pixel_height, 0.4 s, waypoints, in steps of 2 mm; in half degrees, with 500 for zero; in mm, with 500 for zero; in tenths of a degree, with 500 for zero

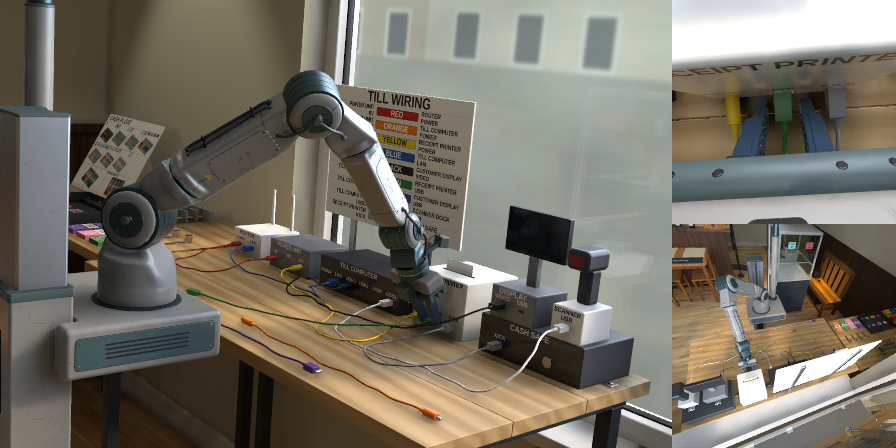R 238 554 1868, 37 87 31, 63 1 -78, 29. Base. Camera 1410, 1 19 98, 100 -7 0

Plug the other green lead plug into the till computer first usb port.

R421289458500494500500 B500500500
